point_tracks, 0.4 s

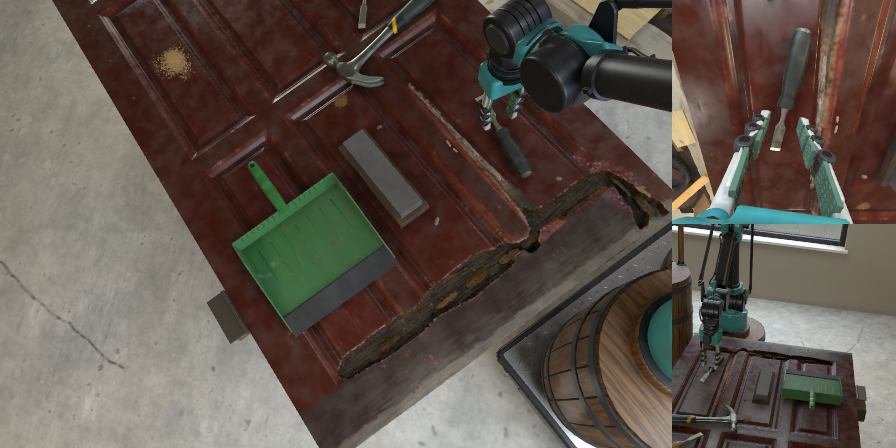R 314 -211 1005, 19 32 93, -91 40 4, 42. Camera 1793, -19 -32 -93
0: (505.2, 77.5, 0.894)
1: (512.9, 107.0, 1.004)
2: (483.2, 120.2, 1.006)

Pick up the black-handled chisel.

0: (503.1, 89.1, 0.924)
1: (501.5, 120.7, 1.035)
2: (491.3, 125.1, 1.036)
